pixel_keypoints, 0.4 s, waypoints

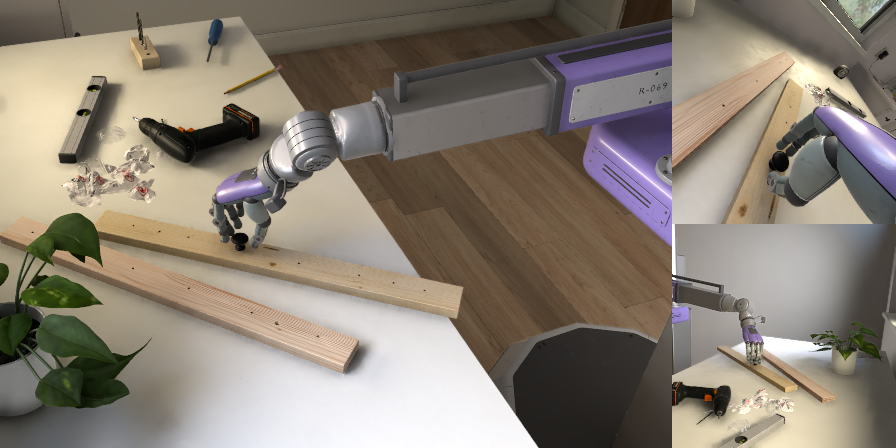R -149 20 1219, -3 77 64, -93 -26 26, 31, tips 14 25 122, 21 71 123, 4 71 122, -13 65 119, -28 68 108. Camera 842, 5 -77 -63

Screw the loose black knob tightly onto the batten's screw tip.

R402423501420508515388524485t501500500i500500500m500501500r500506500l500504500
